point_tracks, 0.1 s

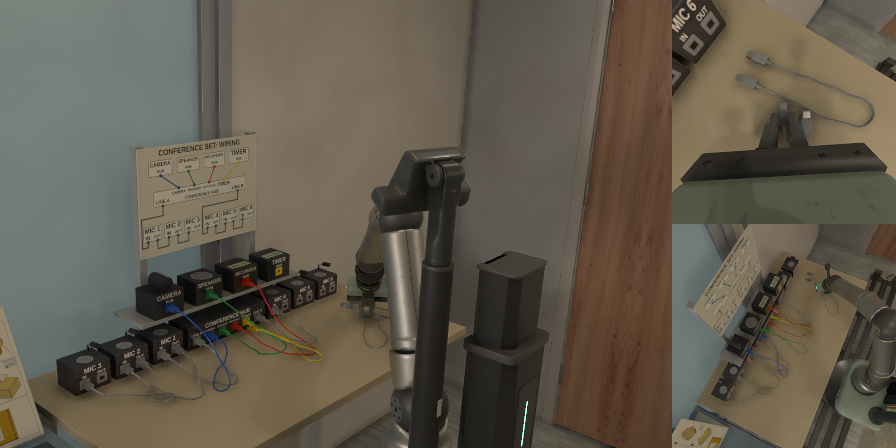R 83 240 1986, -2 69 72, 100 5 -1, 14. Base. Camera 806, 4 -96 -28
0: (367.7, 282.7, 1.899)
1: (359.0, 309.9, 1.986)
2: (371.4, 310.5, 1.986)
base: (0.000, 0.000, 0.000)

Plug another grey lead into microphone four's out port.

0: (366.9, 279.5, 1.893)
1: (360.0, 307.1, 1.979)
2: (367.3, 307.4, 1.980)
